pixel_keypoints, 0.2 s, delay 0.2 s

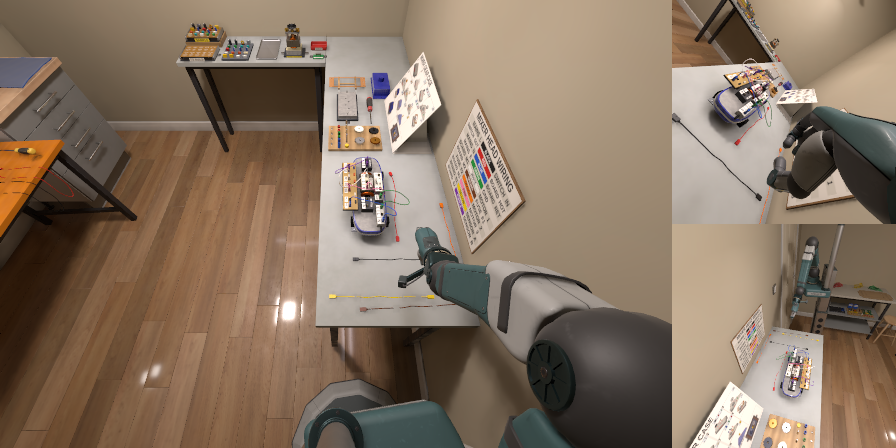R 242 73 759, 19 33 92, -2 -94 35, 8, tips 18 30 106, 18 64 107, 6 43 74. Base. Head 82 58. Camera 931, 0 -53 -85

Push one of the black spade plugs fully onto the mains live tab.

R571504565562533555561524553t500505499i500495499m500500500 B500500500
